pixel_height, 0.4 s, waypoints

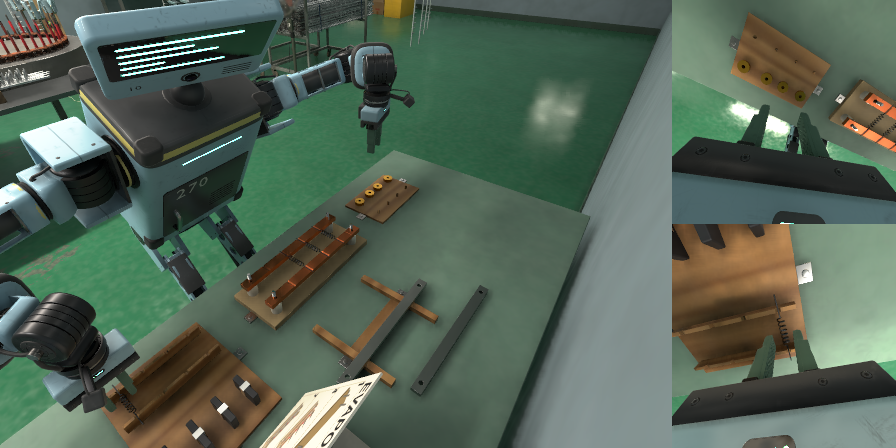R -390 622 281, 0 100 0, -62 0 -78, 26. L 99 490 925, 0 100 0, -40 0 -92, 40. Base. Camera 674, -1 65 76, 100 2 0

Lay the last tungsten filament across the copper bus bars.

R125400027500500500500 L373144184 B500500500
